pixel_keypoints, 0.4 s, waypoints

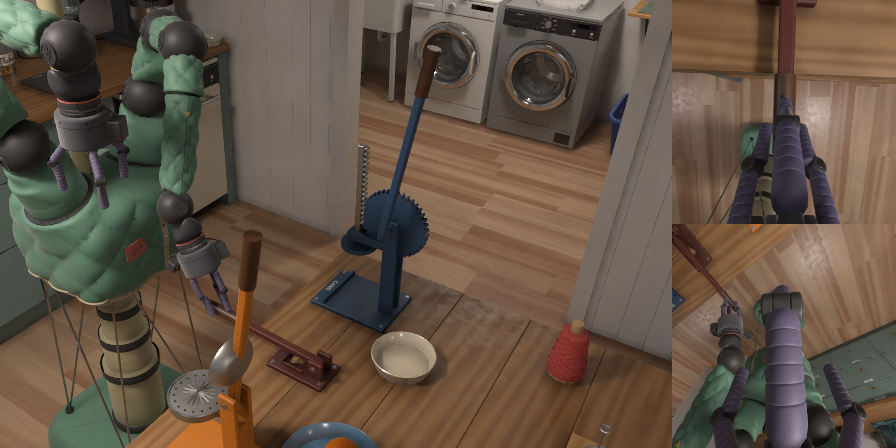R -397 -55 1083, -2 84 54, -54 45 -71, 102. L -256 181 1444, 34 89 30, -8 34 -94, 32. Camera 1008, 2 -84 -54

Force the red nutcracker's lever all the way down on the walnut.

R250351500291428500233473500 L364560506383635511388623503
